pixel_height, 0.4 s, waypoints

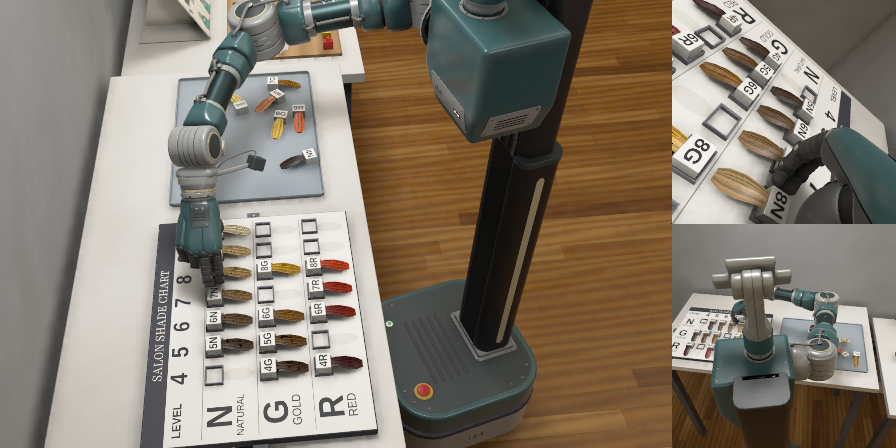R -219 1030 863, -2 100 -1, 9 -1 -100, 29, tips 15 25 124, 24 69 125, 6 69 125, -10 43 56, -22 42 51. Base. Camera 1070, 0 73 69, 100 0 0

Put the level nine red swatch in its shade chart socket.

R214265046500500500501t500499500i500500500m500501500r500497505l501498505 B500500500
